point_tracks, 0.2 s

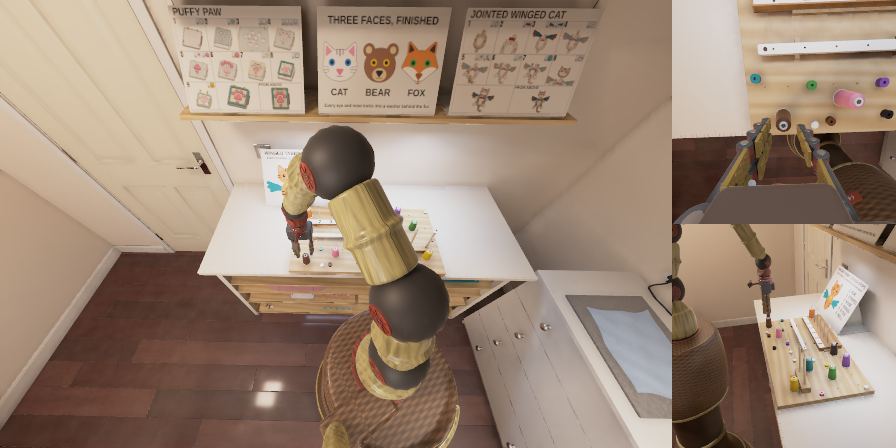R -133 115 946, 1 61 79, 100 1 -1, 41. Base. Camera 1810, 0 -61 -80
0: (299.9, 233.9, 0.851)
1: (296.3, 250.1, 0.947)
2: (310.8, 250.2, 0.946)
base: (0.000, 0.000, 0.000)

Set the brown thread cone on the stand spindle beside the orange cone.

0: (300.1, 234.4, 0.854)
1: (296.5, 250.5, 0.950)
2: (310.9, 250.6, 0.949)
